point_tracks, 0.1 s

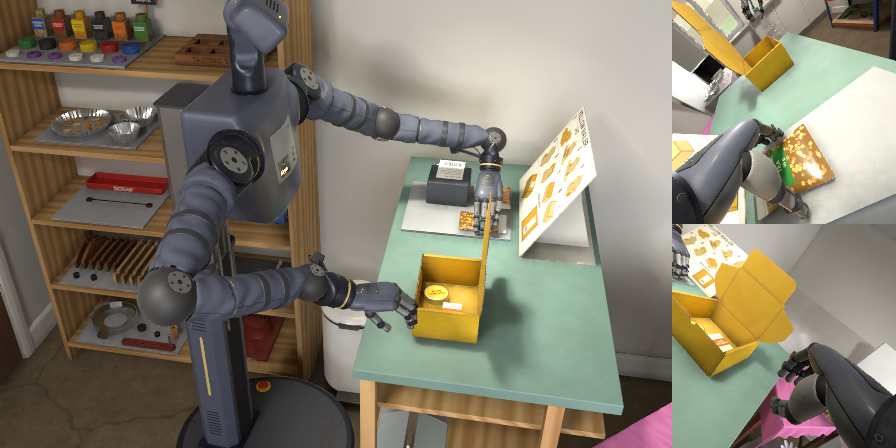R 124 199 1485, 43 73 53, 89 -44 -12, 30, tips 15 24 124, 21 69 125, 4 69 125, -13 70 121, -27 71 109. L 402 -14 2031, 1 85 52, 21 -51 83, 96, tips 15 12 123, 21 -105 125, 4 -106 125, -13 -107 122, -28 -104 103. Base. Camera 1951, -2 -84 -54
0: (371.8, 280.1, 1.421)
1: (384.7, 325.3, 1.488)
2: (406.7, 314.9, 1.482)
3: (0.015, 0.024, 0.124)
4: (0.021, 0.069, 0.125)
5: (0.004, 0.069, 0.125)
6: (-0.013, 0.070, 0.121)
7: (-0.027, 0.071, 0.109)
10: (482.5, 180.1, 1.968)
11: (479.5, 207.6, 2.079)
12: (477.4, 228.7, 1.982)
13: (0.015, 0.012, 0.123)
14: (0.021, -0.105, 0.125)
15: (0.004, -0.106, 0.125)
16: (-0.013, -0.107, 0.122)
17: (-0.028, -0.104, 0.103)
base: (0.000, 0.000, 0.000)

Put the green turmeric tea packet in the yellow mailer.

0: (371.7, 280.2, 1.421)
1: (384.6, 325.4, 1.488)
2: (406.6, 315.0, 1.482)
7: (-0.028, 0.071, 0.109)
10: (482.4, 181.5, 1.970)
11: (479.6, 208.8, 2.081)
12: (477.5, 230.0, 1.985)
14: (0.021, -0.106, 0.124)
15: (0.004, -0.107, 0.125)
17: (-0.028, -0.105, 0.102)
